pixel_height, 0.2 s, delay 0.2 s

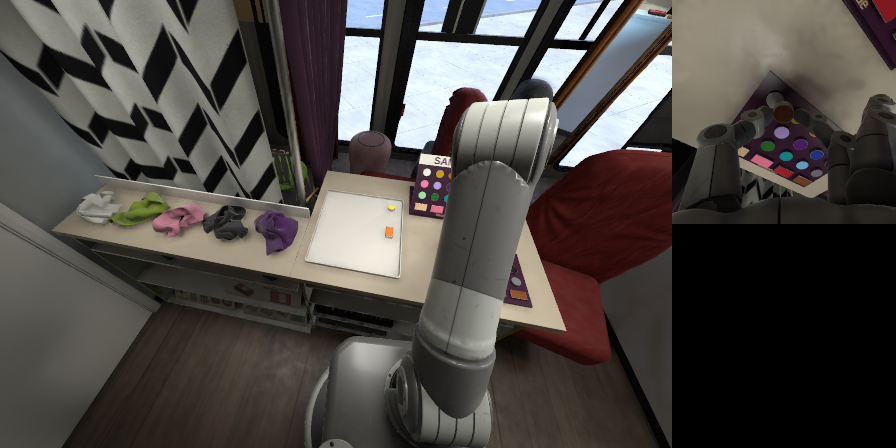R 442 705 484, 1 100 1, 91 -1 42, 26, tips 0 -26 176, 30 113 166, 0 23 178, -30 113 166. Base. Camera 771, 0 78 62, 100 0 0

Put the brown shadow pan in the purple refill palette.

R489246066500500500485t500502499i500504497m500495499r500500500
